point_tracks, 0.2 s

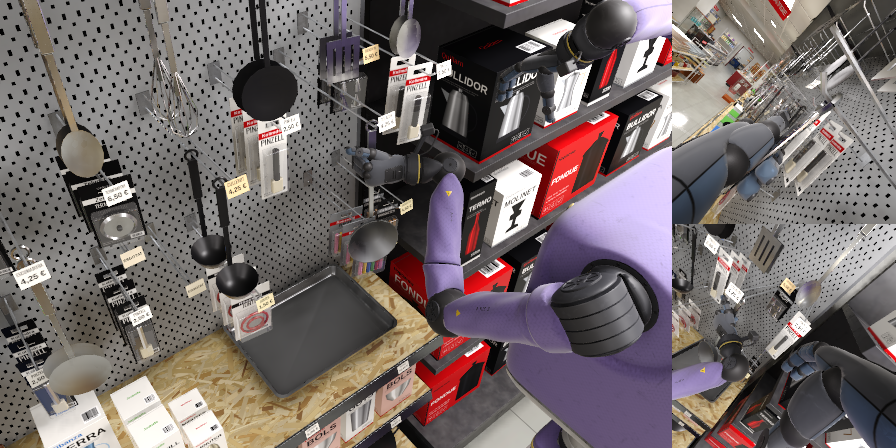R 343 -215 1056, 0 75 66, -61 -53 59, 83, tips 17 -11 104, 26 92 107, 7 92 107. L 28 -145 1207, -78 -41 48, 63 -52 58, 0, tips 58 -82 68, 26 -20 53, 7 -20 53. Camera 2250, 0 -75 -66
0: (541.4, 39.4, 0.976)
1: (549.4, 115.1, 1.025)
2: (503.6, 92.0, 1.086)
3: (0.017, -0.011, 0.104)
4: (0.026, 0.092, 0.107)
5: (0.007, 0.092, 0.107)
10: (396.7, 174.1, 1.149)
11: (351.4, 150.4, 1.213)
12: (345.4, 154.7, 1.201)
13: (0.058, -0.082, 0.068)
14: (0.026, -0.020, 0.053)
15: (0.007, -0.020, 0.053)

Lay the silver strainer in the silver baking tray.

0: (541.3, 39.4, 0.976)
1: (549.2, 115.1, 1.026)
2: (503.4, 91.9, 1.087)
10: (397.1, 173.7, 1.150)
11: (351.1, 150.6, 1.212)
12: (345.2, 155.0, 1.200)
13: (0.059, -0.081, 0.068)
14: (0.026, -0.023, 0.051)
15: (0.007, -0.021, 0.047)
